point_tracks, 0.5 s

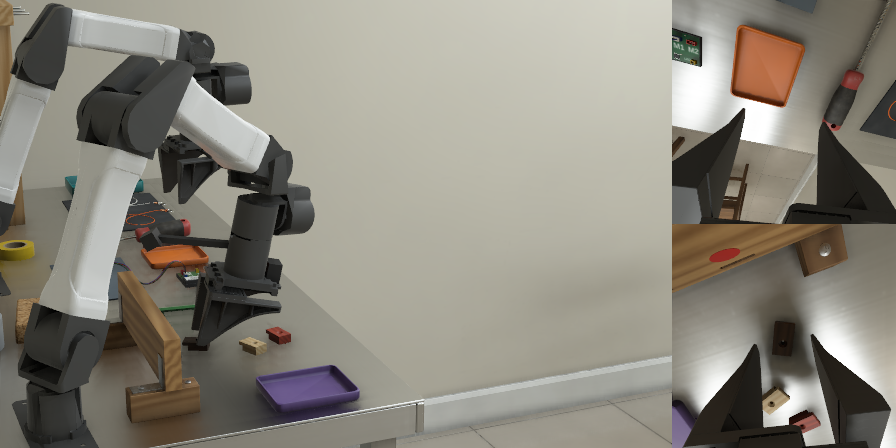R -187 146 1540, -21 95 23, -24 -28 93, 53. L -278 -56 1925, 0 95 30, -45 -27 85, 75. Camera 593, 0 -96 -28
0: (215.4, 246.6, 1.512)
1: (202.3, 339.0, 1.506)
2: (195.5, 319.4, 1.574)
10: (170.1, 122.3, 1.889)
11: (164.5, 184.1, 1.966)
12: (182.6, 197.6, 1.885)

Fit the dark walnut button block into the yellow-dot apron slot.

0: (217.3, 249.6, 1.506)
1: (195.7, 340.4, 1.505)
2: (204.4, 320.7, 1.575)
10: (170.1, 122.3, 1.889)
11: (164.5, 184.1, 1.966)
12: (182.7, 197.6, 1.885)
